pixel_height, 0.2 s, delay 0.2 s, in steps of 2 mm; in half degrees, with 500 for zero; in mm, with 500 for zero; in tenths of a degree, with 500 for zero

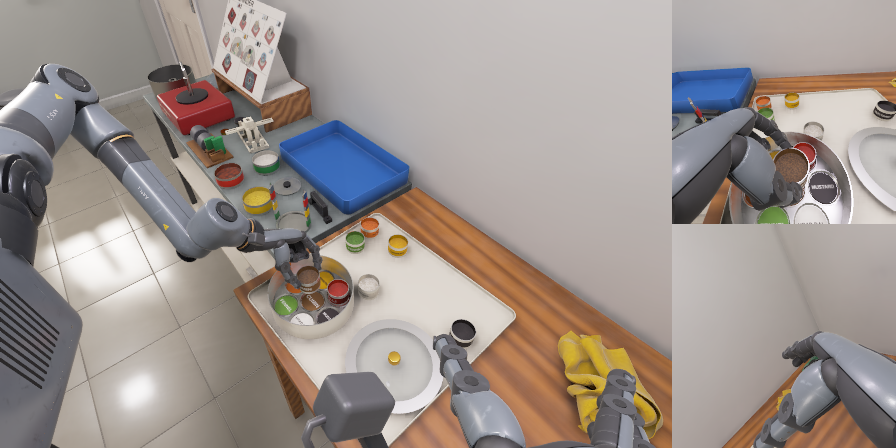R 127 283 122, 30 43 85, 94 1 -34, 96, tips 17 -13 122, 29 106 123, 6 107 125, -18 107 121. L -96 630 496, 37 87 -33, -56 -8 -83, 28, tips 16 -15 123, 26 -73 125, 6 -45 64, -13 -42 57. Base. Camera 1543, -4 70 71, 100 5 0

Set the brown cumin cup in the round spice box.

R526372630 L307281435500500500485t504486499i499514497m500500500r500499499 B500500500
